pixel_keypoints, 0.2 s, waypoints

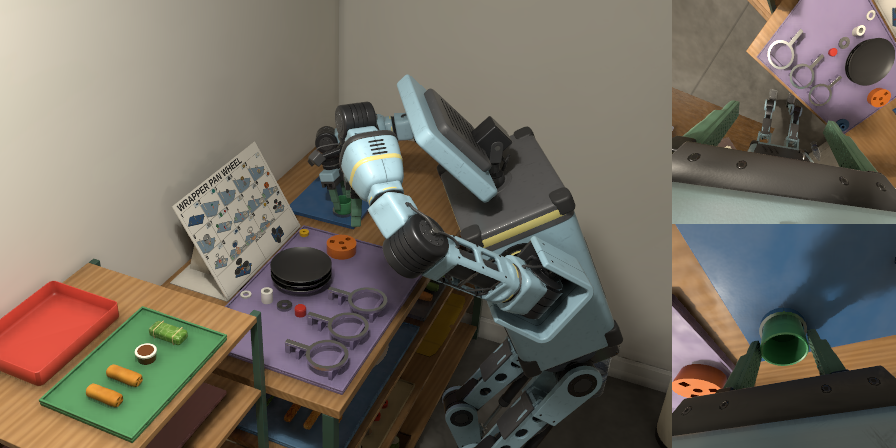R 19 -73 2562, 23 88 42, 44 -48 76, 59. L 38 -38 1785, -1 84 54, -7 -54 84, 110. Base. Camera 2193, 0 -84 -54

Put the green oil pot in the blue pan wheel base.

R496413500499474498511455502 L518400500 B500500500
